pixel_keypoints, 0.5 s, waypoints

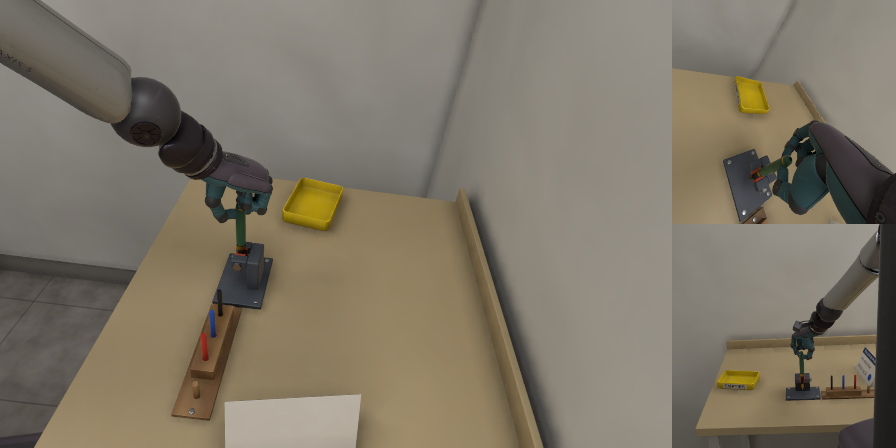R -144 -9 709, -7 77 63, 82 -32 48, 3, tips 17 33 106, 19 58 109, 6 45 63, -10 42 56, -22 42 51. Camera 582, 12 -78 -61

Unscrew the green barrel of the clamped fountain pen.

R404387499404490502407479506t501511494i502484490m500500500r500500501l500500500
